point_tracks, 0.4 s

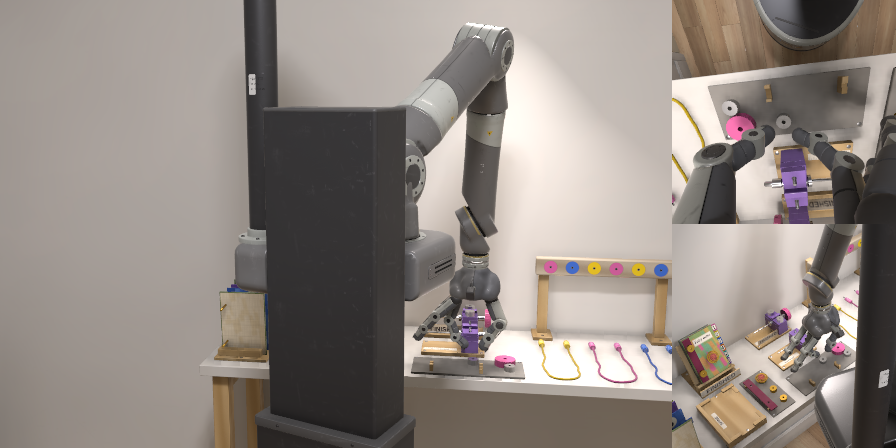R 315 267 1770, 1 98 18, -95 -5 32, 22, tips 0 -24 175, 30 122 159, 0 21 176, -30 123 158. Base. Camera 621, -1 -99 -17
0: (473.8, 289.1, 1.748)
1: (481.8, 340.8, 1.763)
2: (463.4, 339.0, 1.777)
3: (0.000, -0.024, 0.175)
4: (0.030, 0.122, 0.159)
5: (0.000, 0.021, 0.176)
6: (-0.030, 0.123, 0.158)
base: (0.000, 0.000, 0.000)

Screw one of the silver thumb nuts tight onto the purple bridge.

0: (473.7, 291.8, 1.749)
1: (483.0, 343.8, 1.761)
2: (462.0, 341.7, 1.777)
3: (0.000, -0.026, 0.176)
4: (0.030, 0.125, 0.156)
5: (0.000, 0.025, 0.178)
6: (-0.030, 0.125, 0.156)
